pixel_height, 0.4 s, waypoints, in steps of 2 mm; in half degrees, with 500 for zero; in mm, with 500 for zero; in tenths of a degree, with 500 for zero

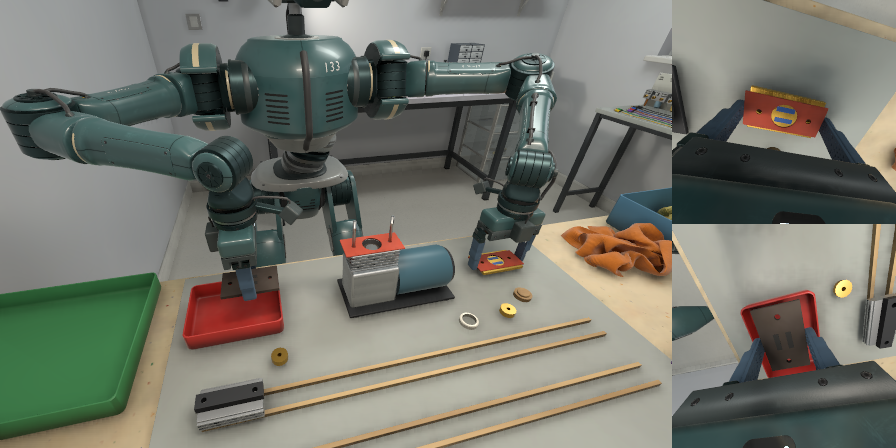R -146 382 398, 1 100 1, 22 1 -98, 57. L 347 447 528, 1 100 0, 97 -1 23, 103. Base. Camera 1279, 0 56 83, 100 0 0

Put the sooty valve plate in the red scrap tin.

R248285440499500500488 L496258416499500500496
